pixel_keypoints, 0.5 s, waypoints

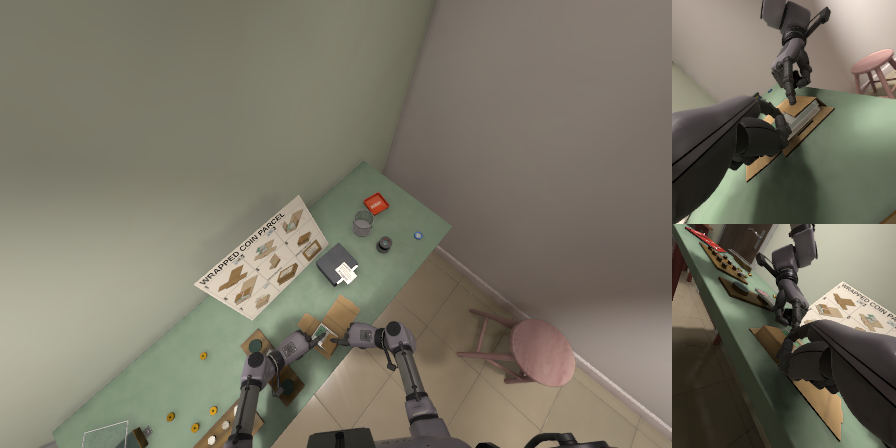R 48 435 864, -35 35 87, -93 -23 -28, 0, tips 33 78 94, 27 112 121, 5 40 64, -11 38 58, -27 36 55. L -101 448 864, 31 18 94, -75 65 12, 0, tips 33 -78 94, 26 -110 121, 5 -41 64, -11 -37 59, -27 -36 55. Base. Camera 1834, 0 -41 -91

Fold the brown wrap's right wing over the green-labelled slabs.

R527674509515670508510669508t500499500i500500499m500500500r500500500l500500500 L456682475468672477472667479t500500500i498521505m500500500r500500500l500500500 B500500500
